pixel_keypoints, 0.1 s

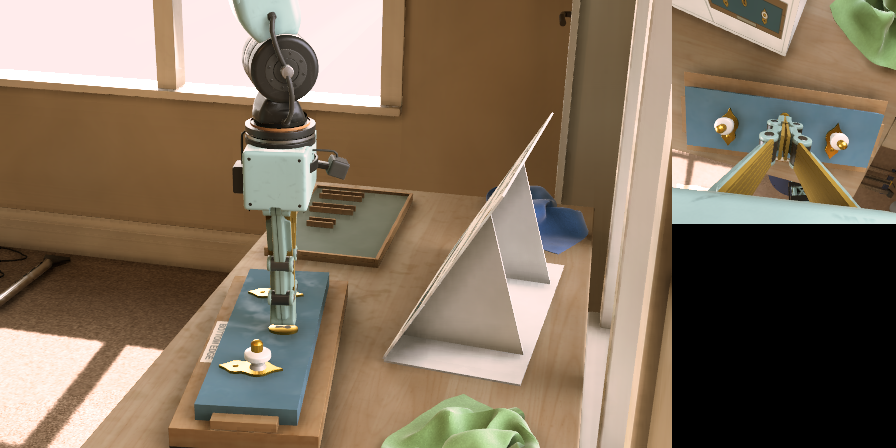R -72 115 1403, -1 93 37, -9 37 -93, 0. Base. Camera 705, 1 -93 -37

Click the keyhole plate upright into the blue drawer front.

R445504500447621502445632499 B500500500
